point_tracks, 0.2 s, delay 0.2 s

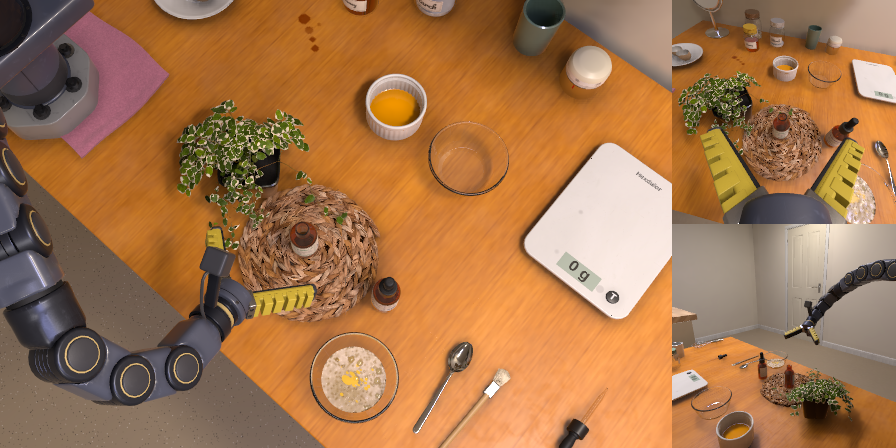R -82 42 773, 46 -58 67, 85 50 -16, 88. Camera 1668, -1 -31 -95
0: (202.4, 330.1, 0.692)
1: (225.9, 235.6, 0.781)
2: (303.8, 283.4, 0.764)

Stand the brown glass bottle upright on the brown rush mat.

done
